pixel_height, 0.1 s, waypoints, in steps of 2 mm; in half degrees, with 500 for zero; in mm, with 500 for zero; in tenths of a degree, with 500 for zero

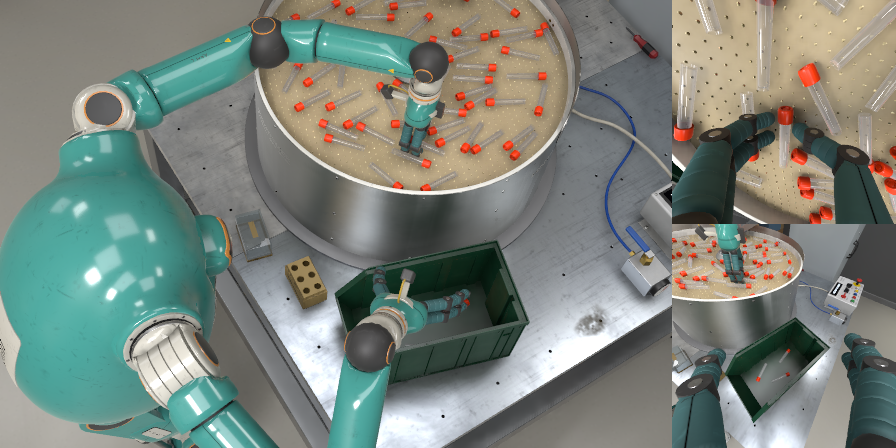R 205 1417 695, 42 57 70, 90 -15 -41, 126, tips 0 -75 146, 12 74 147, -12 74 147. L 232 1538 1079, 4 100 -2, 45 0 89, 18, tips 0 18 145, 12 -18 146, -12 -18 147. Base. Camera 2522, 4 87 50, 100 -4 0

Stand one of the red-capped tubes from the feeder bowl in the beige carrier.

R419286553 L417139492500501500493t500496500i500505500m500505500 B500500500
